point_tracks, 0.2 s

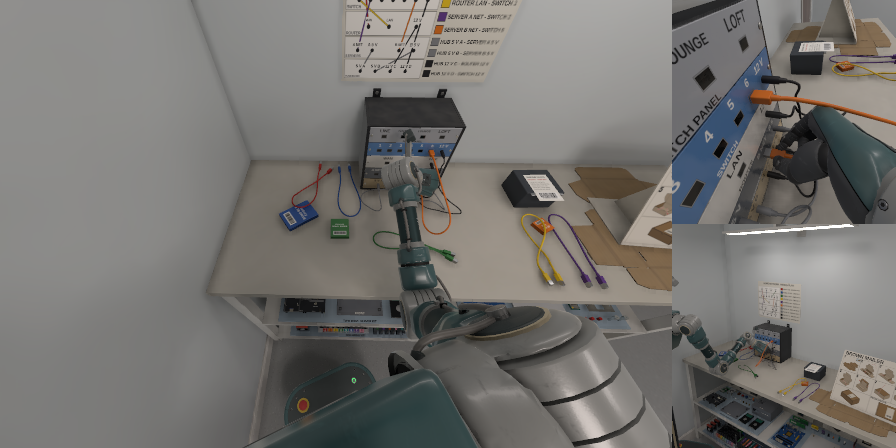R 265 -147 772, 2 -11 99, 100 9 -1, 0, tips 15 37 124, 16 58 126, 7 45 63, -11 43 56, -22 42 51. Base. Camera 633, 0 -58 -82
0: (430.5, 174.3, 0.652)
1: (413.2, 177.5, 0.772)
2: (419.4, 178.0, 0.771)
3: (0.015, 0.037, 0.124)
4: (0.016, 0.058, 0.126)
5: (0.007, 0.045, 0.063)
6: (-0.011, 0.043, 0.056)
7: (-0.022, 0.042, 0.051)
base: (0.000, 0.000, 0.000)

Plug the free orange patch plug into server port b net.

0: (428.8, 173.6, 0.655)
1: (412.6, 176.5, 0.775)
2: (418.7, 177.2, 0.774)
3: (0.020, 0.068, 0.108)
4: (0.023, 0.024, 0.108)
7: (-0.021, 0.041, 0.051)
